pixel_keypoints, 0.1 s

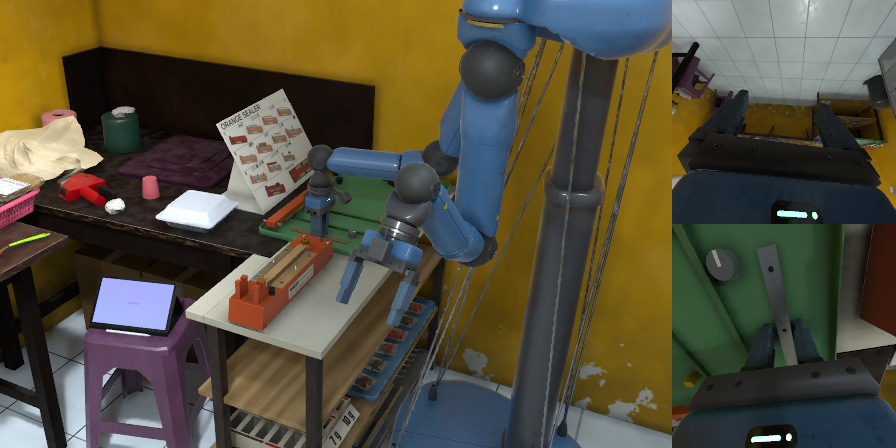R -46 24 1995, -2 89 45, -45 39 -80, 30. L 55 140 1182, -37 93 -3, 78 29 -55, 94. Base. Camera 932, 2 -89 -45

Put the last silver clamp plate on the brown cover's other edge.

R484454500486508497480515504 L558524500 B500500500
